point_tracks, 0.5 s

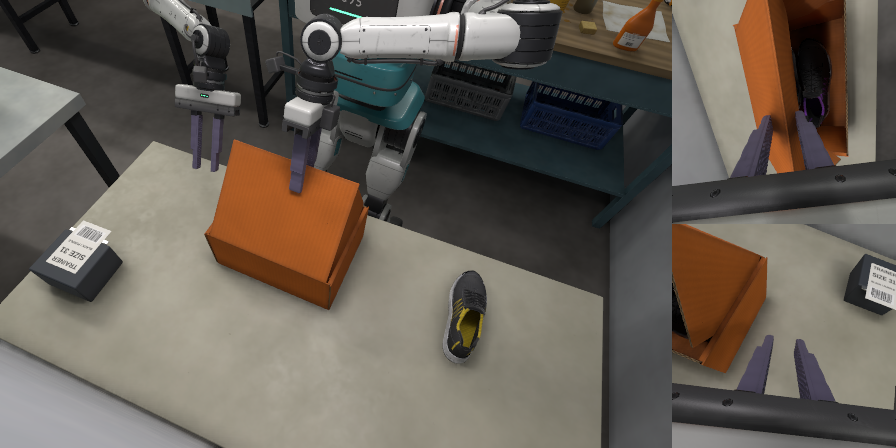R -298 -136 897, -15 93 32, -99 -16 1, 30. L -67 -85 758, -18 79 59, 35 -51 79, 33. Base. Camera 835, 4 -55 -83
0: (207.1, 109.6, 0.858)
1: (215.5, 165.2, 0.897)
2: (194.0, 161.7, 0.897)
10: (309.2, 121.1, 0.687)
11: (305.9, 173.7, 0.779)
12: (294.3, 185.3, 0.737)
base: (0.000, 0.000, 0.000)

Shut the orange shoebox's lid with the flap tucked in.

0: (169.5, 136.3, 0.895)
1: (178.4, 189.7, 0.908)
2: (154.6, 187.8, 0.885)
10: (324.0, 131.7, 0.786)
11: (313.5, 184.4, 0.854)
12: (304.8, 189.5, 0.807)
